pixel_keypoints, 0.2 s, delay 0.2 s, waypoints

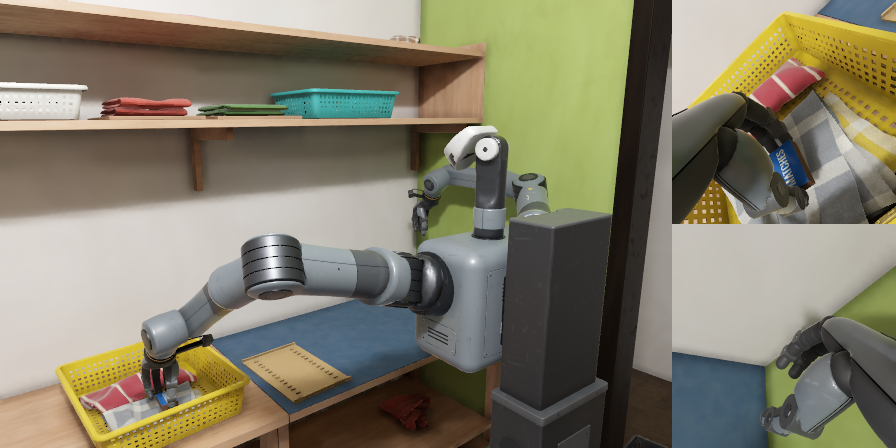R 317 21 1800, 2 98 20, -14 -20 97, 45, tips 17 16 124, 26 78 124, 6 78 125, -15 78 121. L -381 388 1088, 2 98 19, 54 15 -83, 49, tips 16 -12 124, 26 -77 125, 6 -78 124, -15 -71 121. Base. Camera 663, -2 -98 -20

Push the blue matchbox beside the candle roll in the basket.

R584460500587511497580504503t500500499i501501500m500500500r500500500 L325660523333740528327725517t500493499i500505499m500503499r500500500 B500500501
